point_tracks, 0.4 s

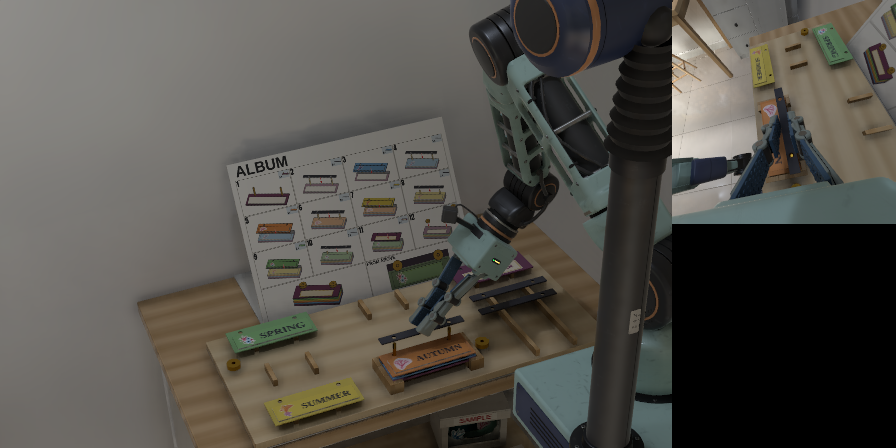R 146 156 1836, -59 79 20, -37 -48 80, 15. Base. Camera 1214, -5 -85 -53
0: (468.9, 261.0, 1.812)
1: (429.0, 324.0, 1.822)
2: (419.8, 312.4, 1.849)
base: (0.000, 0.000, 0.000)

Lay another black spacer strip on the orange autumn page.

0: (469.0, 264.3, 1.815)
1: (427.2, 324.7, 1.830)
2: (421.9, 318.0, 1.846)
